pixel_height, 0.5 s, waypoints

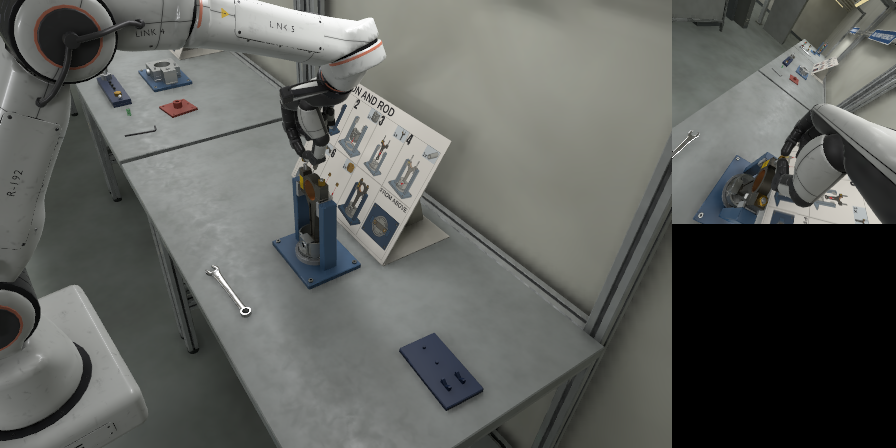R -59 543 904, 1 100 1, -53 0 85, 0, tips 25 51 155, 26 79 157, 9 62 96, -14 59 85, -31 57 77. Base. Camera 778, 0 62 79, 100 0 0

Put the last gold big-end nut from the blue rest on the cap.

R305161225t500503498i500498499m500500500r500500499l501500500
